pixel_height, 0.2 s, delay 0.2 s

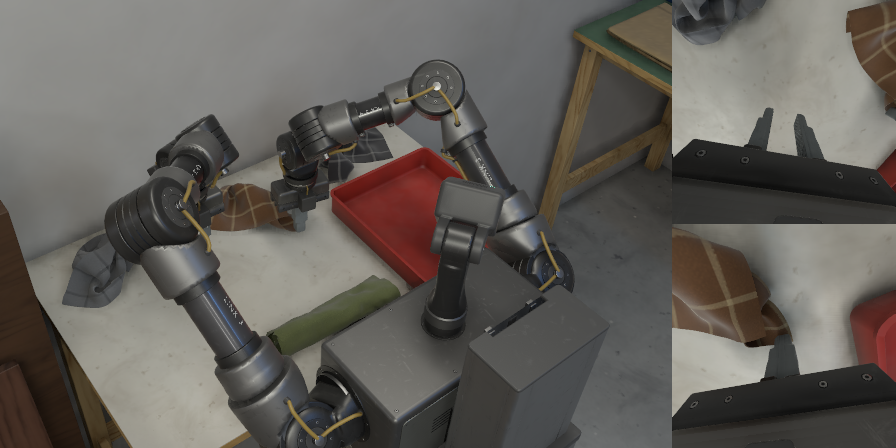R -36 1198 1250, -1 100 0, 90 1 43, 0. L -226 1100 1087, 0 100 0, 80 0 60, 30. Base. Camera 1212, 2 69 72, 100 -3 0

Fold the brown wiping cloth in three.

R308225011500498499500 L194244111 B500500500
